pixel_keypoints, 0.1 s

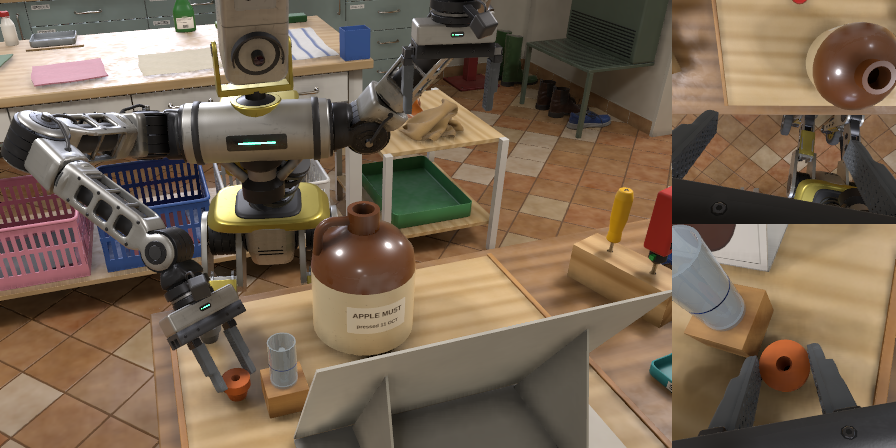R -149 220 918, 48 88 -5, -71 36 -60, 41. L 167 -181 937, 2 86 51, -100 5 -5, 110. Base. Camera 700, -2 -86 -51

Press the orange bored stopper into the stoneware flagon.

R357595487410692484383717490 B500500500
